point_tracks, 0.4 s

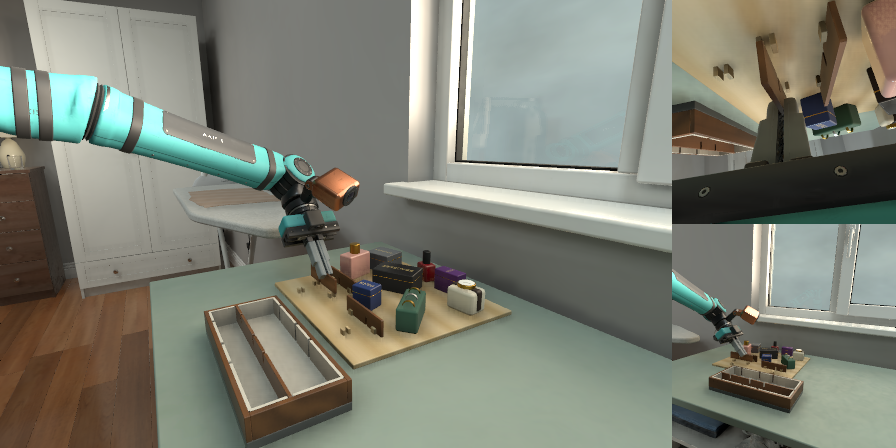R -23 91 703, 34 85 -42, 88 -12 46, 3. Camera 297, -3 -97 -23
0: (304.5, 217.7, 0.752)
1: (317.9, 271.2, 0.697)
2: (328.5, 269.1, 0.708)

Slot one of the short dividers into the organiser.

0: (287.0, 206.0, 0.686)
1: (312.8, 261.9, 0.644)
2: (321.2, 259.1, 0.657)
